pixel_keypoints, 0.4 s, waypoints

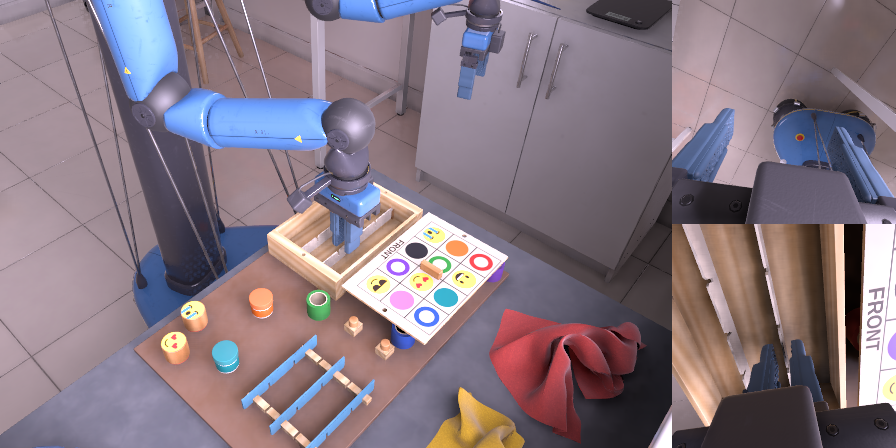R 17 26 964, 0 72 69, 74 46 -48, 16. L 287 -302 1239, 0 72 69, -43 62 -65, 94. Base. Camera 1490, 0 -72 -69

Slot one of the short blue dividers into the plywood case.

R498442438 L644205500 B500500500
